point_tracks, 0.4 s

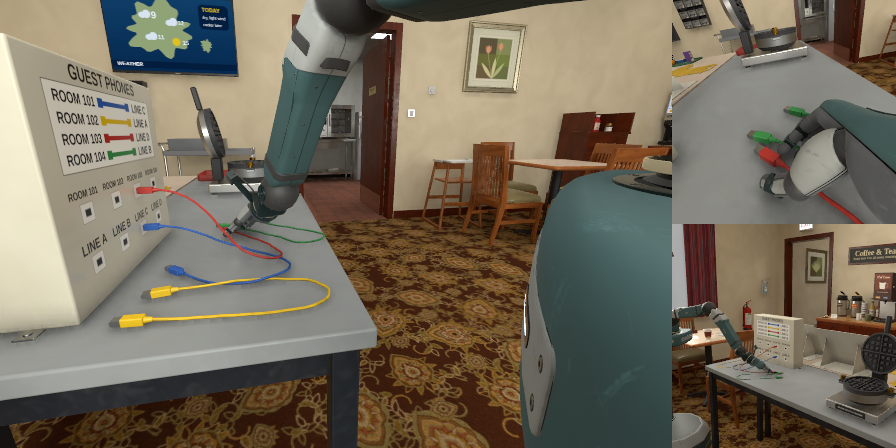R -255 13 778, -76 57 31, 19 -27 94, 18, tips 16 23 125, 15 68 125, 6 44 74. Base. Camera 1023, 0 -96 -28
0: (265.7, 199.5, 0.740)
1: (228.9, 230.5, 0.760)
2: (236.4, 226.2, 0.795)
3: (0.016, 0.023, 0.125)
4: (0.015, 0.068, 0.125)
5: (0.006, 0.044, 0.074)
base: (0.000, 0.000, 0.000)

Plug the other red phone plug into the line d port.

0: (264.8, 199.5, 0.743)
1: (230.0, 229.3, 0.772)
2: (234.0, 227.0, 0.791)
3: (0.016, 0.036, 0.121)
4: (0.016, 0.058, 0.122)
5: (0.006, 0.044, 0.073)
